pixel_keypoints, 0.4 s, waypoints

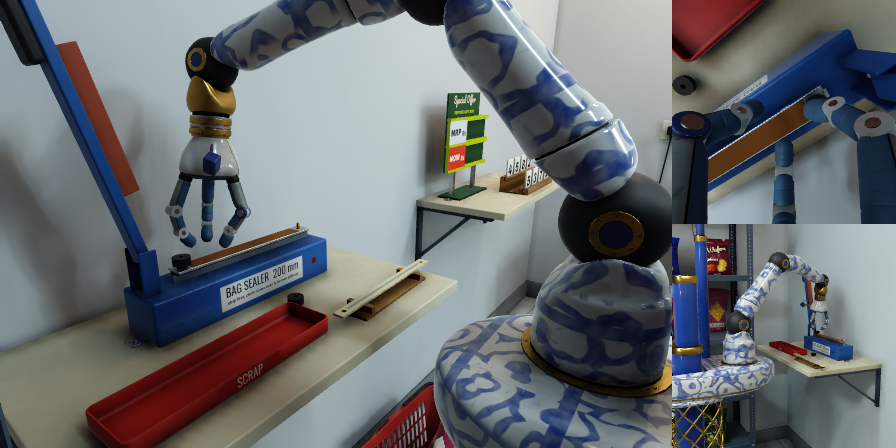R -196 18 676, -8 98 16, -97 -11 20, 39, tips 0 -28 147, 24 14 146, -24 14 147. Base. Camera 1194, -1 -96 -29

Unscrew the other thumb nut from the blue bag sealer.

R350390488358514473336505502i499500500m500500500 B500500500
